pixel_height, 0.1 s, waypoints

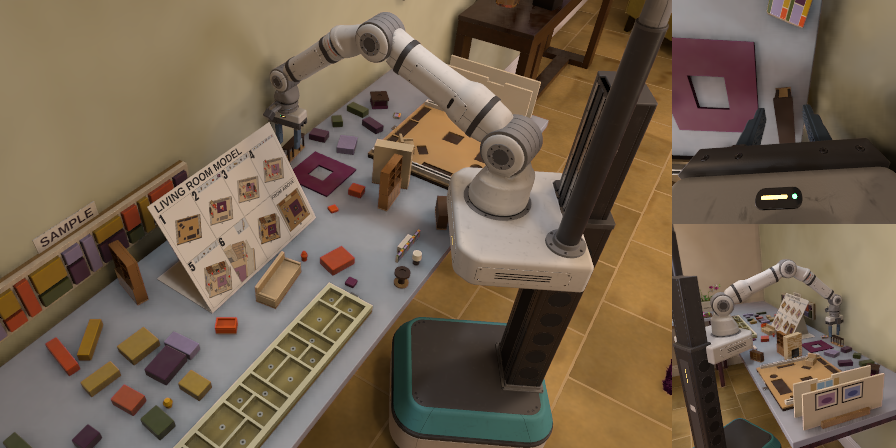R -133 1054 1517, 0 100 -1, -89 0 46, 50. Base. Camera 1102, 1 68 73, 100 -1 0

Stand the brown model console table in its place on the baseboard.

R288144037500499500500 B500500500
